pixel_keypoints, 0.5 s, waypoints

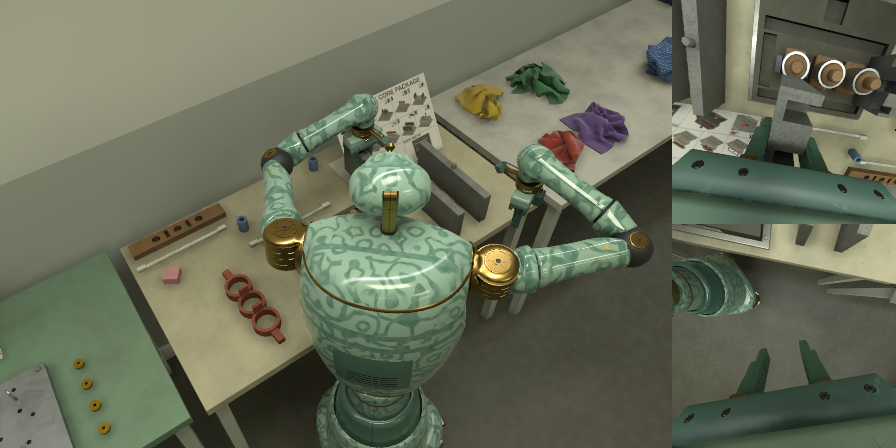R 500 -19 1459, 6 65 75, 54 -66 53, 42. L 82 -194 1668, 3 65 76, -84 42 -33, 34. Base. Camera 2221, -4 -65 -76

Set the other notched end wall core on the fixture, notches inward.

R690442500676499500684478500 L556392511550438512560429509 B500500500
